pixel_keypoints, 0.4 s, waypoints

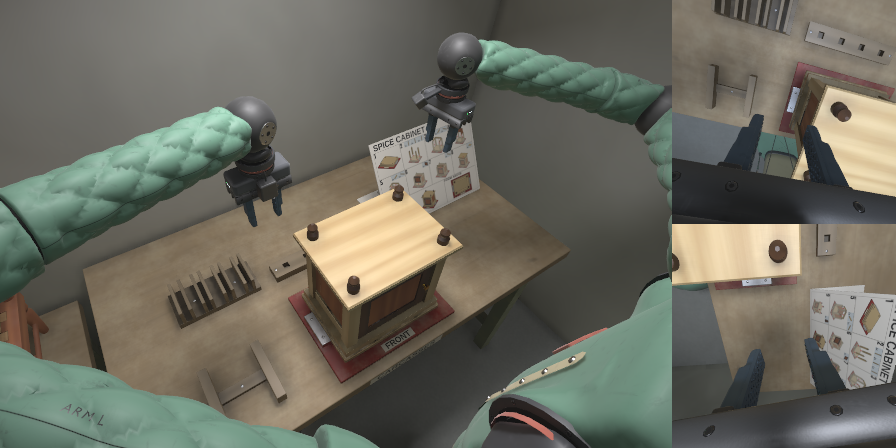R 248 -199 959, -1 67 74, -66 -56 50, 44. L -141 -19 793, -1 67 74, 83 -41 38, 44. Base. Camera 998, 1 -67 -74

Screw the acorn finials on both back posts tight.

done
